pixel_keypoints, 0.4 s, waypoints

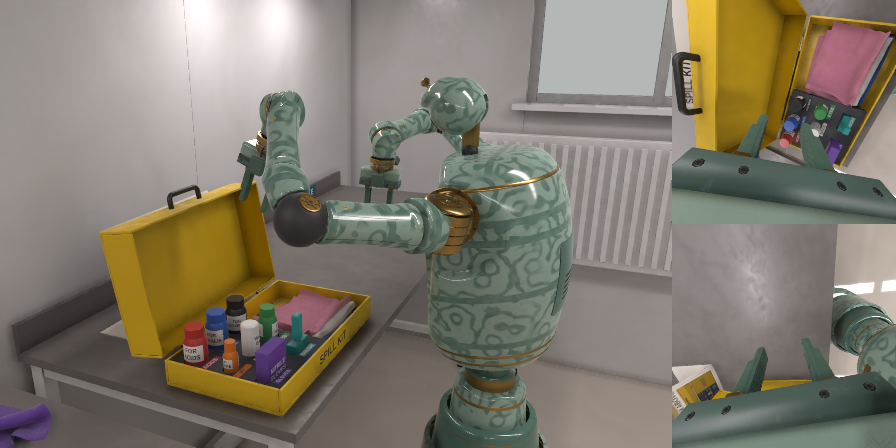R 119 -41 1667, -7 94 32, 95 16 -25, 49. L -175 -50 1253, -33 84 43, 85 46 -26, 45. Base. Camera 667, -1 -96 -30

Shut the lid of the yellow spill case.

R549412521534469520557474522 L430379496424462498400441497 B500500500
